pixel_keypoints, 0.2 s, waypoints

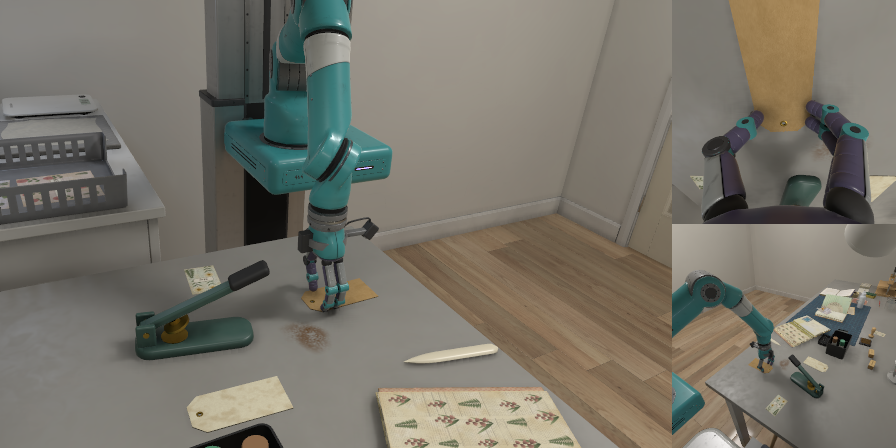R -23 111 885, -7 89 44, 49 42 -77, 42, tips 0 -28 122, 10 28 123, -10 29 123. Camera 506, 7 -89 -44

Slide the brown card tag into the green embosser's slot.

R490494495478584489492606502t500511497i500492498m500492498
